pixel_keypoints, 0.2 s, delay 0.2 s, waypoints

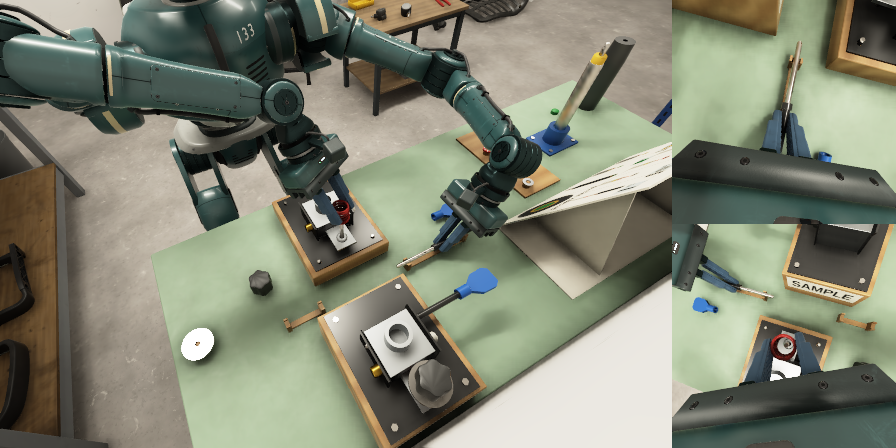R 8 -24 596, 44 72 54, -54 69 -48, 31. L 216 38 682, -39 72 58, -46 -70 55, 9. Base. Camera 606, -5 -60 -80

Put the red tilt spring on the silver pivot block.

R472408529510477522498501531 L643459502602522497609532504 B500500500
